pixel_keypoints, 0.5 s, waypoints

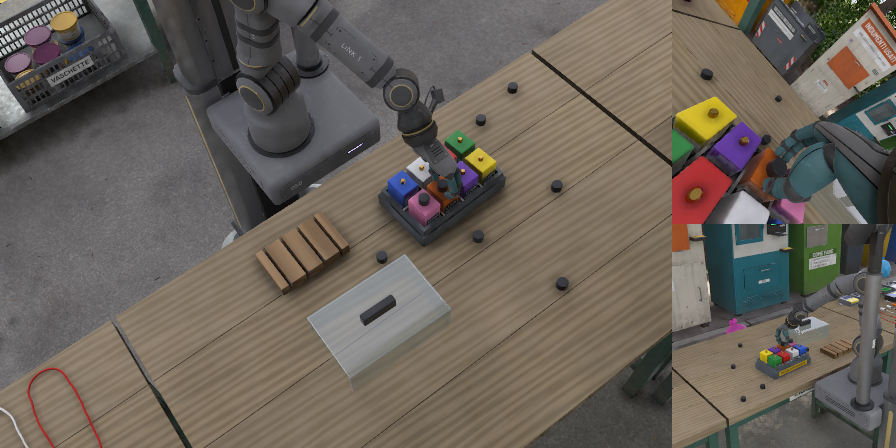R 205 -77 1410, 10 51 85, 57 67 -47, 30, tips 13 17 104, 20 60 105, 6 60 105. Base. Camera 1285, -10 -51 -85

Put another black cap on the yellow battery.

R616346491604393493624419491t500499500i500502500m500501500 B500500500
